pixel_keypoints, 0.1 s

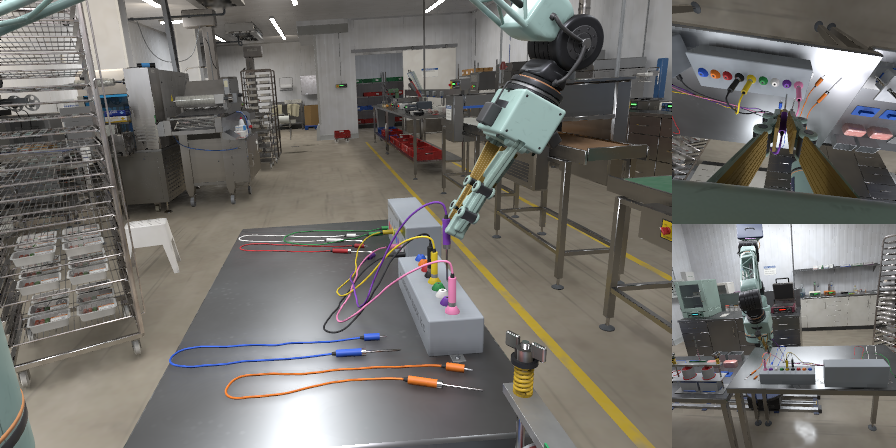R 217 -2 846, -45 86 24, 3 28 -96, 12. Base. Camera 473, -6 -96 -27

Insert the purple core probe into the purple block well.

R655427511618512504622517517 B500500500
